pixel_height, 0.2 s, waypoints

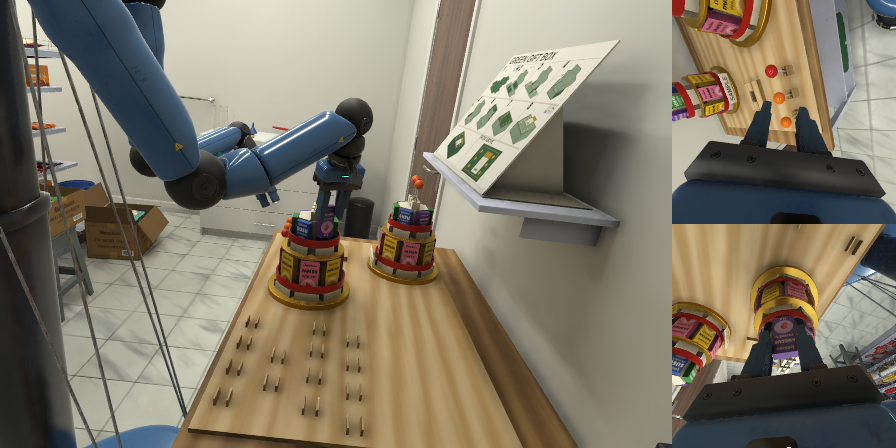R 17 281 879, -11 96 26, -89 2 -46, 35. L -163 371 1219, 51 81 -27, -68 58 45, 36. Base. Camera 523, 4 33 94, 99 -11 0

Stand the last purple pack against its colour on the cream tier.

R329211240499498501497 L269200152500500500500 B500500500
